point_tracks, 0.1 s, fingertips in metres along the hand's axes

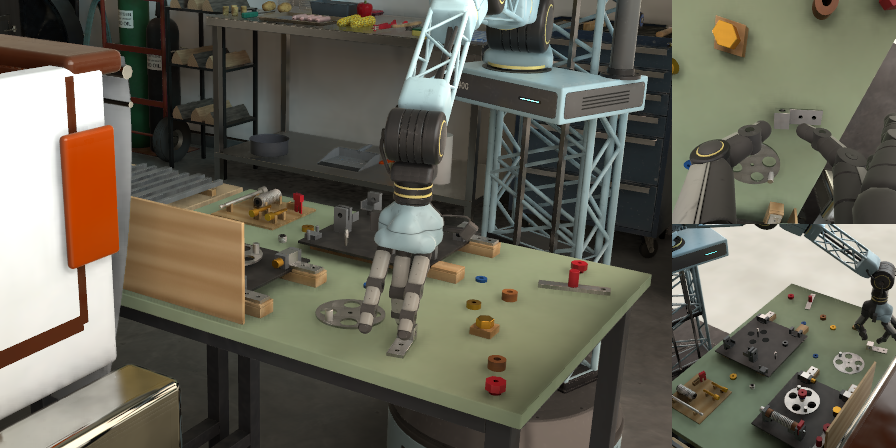R 113 130 1560, -2 95 31, -33 29 -90, 34, tips 0 -30 176, 30 125 156, 0 27 178, -30 125 157. Base. Camera 674, 2 -95 -32
0: (409.8, 233.7, 1.522)
1: (410.5, 298.8, 1.584)
2: (401.5, 311.0, 1.536)
3 thumb: (0.000, -0.030, 0.176)
4 index: (0.030, 0.125, 0.156)
5 middle: (0.000, 0.027, 0.178)
6 ring: (-0.030, 0.125, 0.157)
base: (0.000, 0.000, 0.000)

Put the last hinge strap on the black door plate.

0: (409.3, 241.8, 1.528)
1: (410.0, 306.4, 1.590)
2: (401.0, 318.8, 1.542)
6 ring: (-0.030, 0.126, 0.156)
